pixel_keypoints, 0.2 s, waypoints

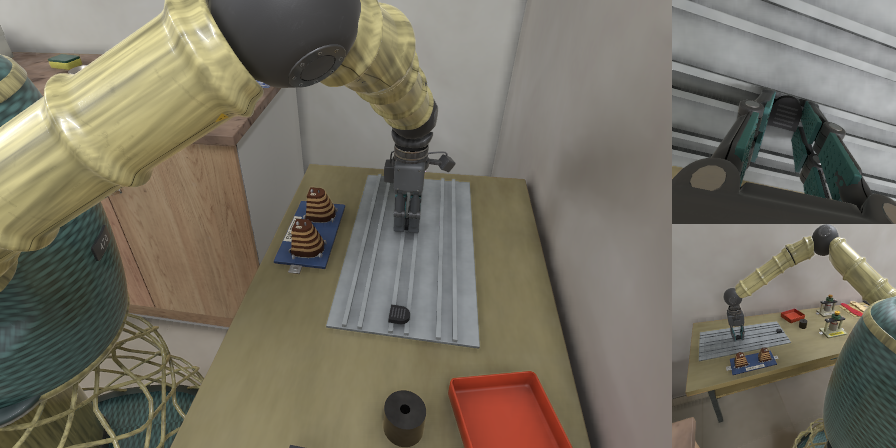R 150 -12 931, 5 80 60, -20 60 -77, 31. Base. Camera 591, -4 -79 -61

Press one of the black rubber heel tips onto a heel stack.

R573416500571481498569500503 B500500500
